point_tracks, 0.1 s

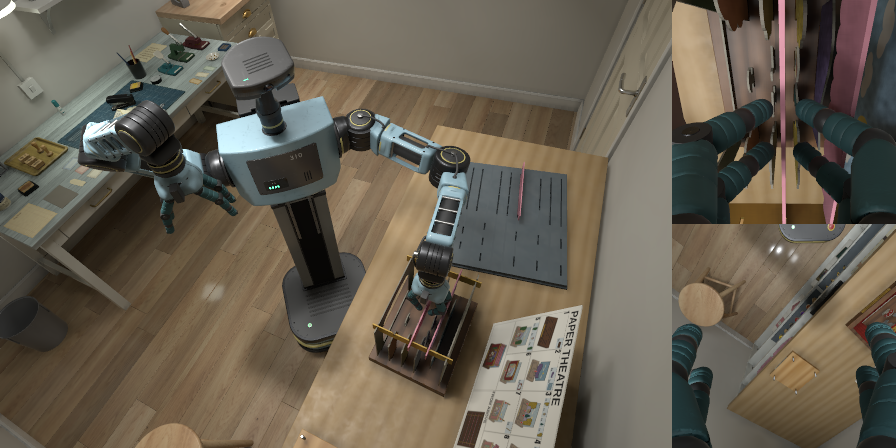R -280 -23 813, 13 60 79, 96 -27 5, 112, tips 19 -66 131, 19 66 131, -19 66 131, -19 -66 131. L 237 204 1015, 12 59 80, 86 34 -38, 15, tips 19 16 131, 19 -16 131, -19 -15 131, -19 15 131. Base. Camera 1162, -13 -60 -79
0: (173.0, 171.0, 0.718)
1: (168.2, 220.5, 0.809)
2: (230.5, 203.1, 0.816)
3: (0.019, -0.066, 0.131)
4: (0.019, 0.066, 0.131)
5: (-0.019, 0.066, 0.131)
6: (-0.019, -0.066, 0.131)
10: (430.4, 280.2, 0.919)
11: (433.6, 305.1, 1.008)
12: (420.7, 299.5, 1.021)
13: (0.019, 0.016, 0.131)
14: (0.019, -0.016, 0.131)
15: (-0.019, -0.015, 0.131)
16: (-0.019, 0.015, 0.131)
base: (0.000, 0.000, 0.000)

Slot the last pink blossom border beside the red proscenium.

0: (173.1, 170.9, 0.718)
1: (168.2, 220.4, 0.809)
2: (230.5, 203.0, 0.816)
10: (432.3, 272.4, 0.898)
11: (435.6, 298.5, 0.987)
12: (422.2, 292.8, 1.001)
16: (-0.019, 0.016, 0.131)
